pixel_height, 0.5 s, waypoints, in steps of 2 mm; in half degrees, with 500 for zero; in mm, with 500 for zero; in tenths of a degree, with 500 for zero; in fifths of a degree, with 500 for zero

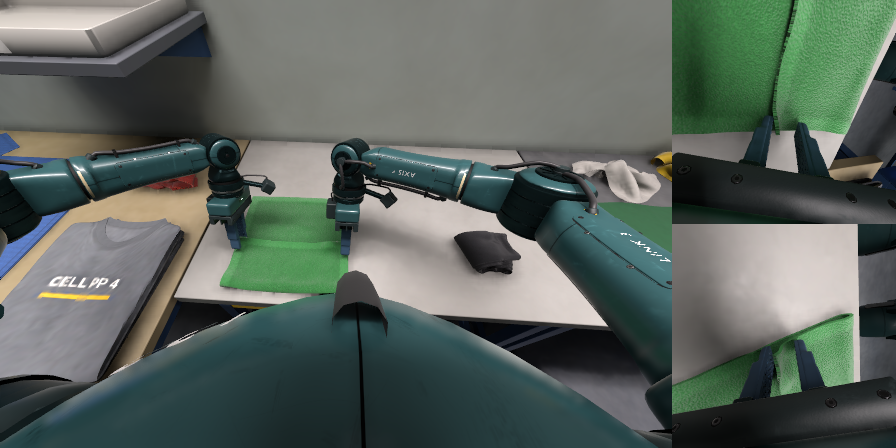R 22 477 310, -3 93 -36, -7 -36 -93, 26. L -233 477 326, -3 93 -35, -6 -36 -93, 27. Base. Head 4 52. Camera 1306, 0 79 62, 100 0 0

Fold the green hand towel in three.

R346230420516500499504 L241224420516500499503 E499500
